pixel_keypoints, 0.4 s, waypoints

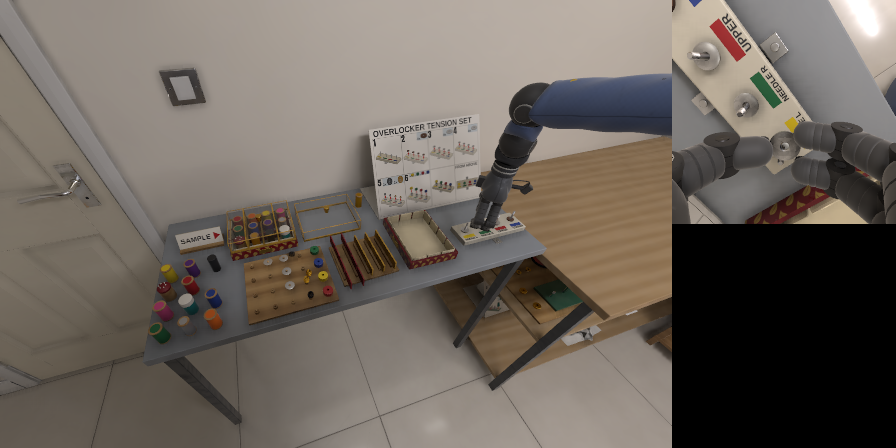R 442 -9 857, 0 73 69, -39 63 -67, 14, tips 0 -20 159, 15 16 160, -15 17 160. Base. Head 4 43. Camera 659, -1 -73 -69

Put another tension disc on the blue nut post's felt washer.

R687432544670476535669481547t500502498i500497499m500497499 B500500500 E500500
